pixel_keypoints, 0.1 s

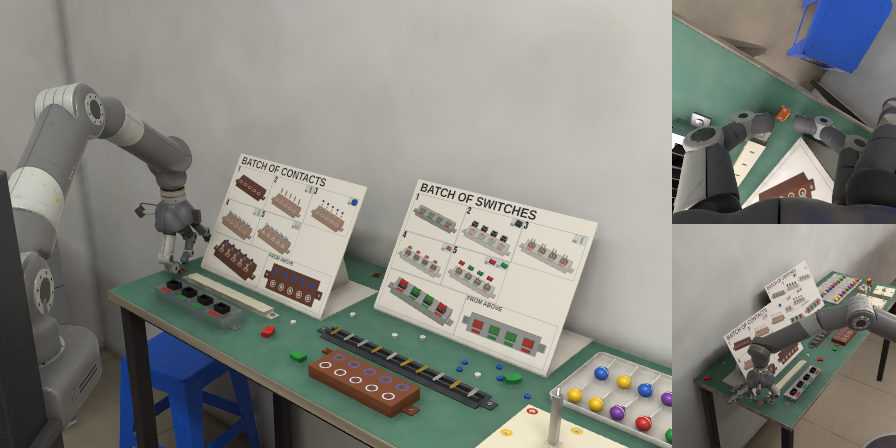R -382 102 1878, 2 92 38, 27 -37 89, 21, tips 0 -24 158, 30 124 157, 0 21 160, -30 125 156. Base. Camera 760, -1 -94 -35

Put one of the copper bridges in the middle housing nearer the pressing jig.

R340498501340571500350558503t500500499i500500500m500500500r500501499 B500500500
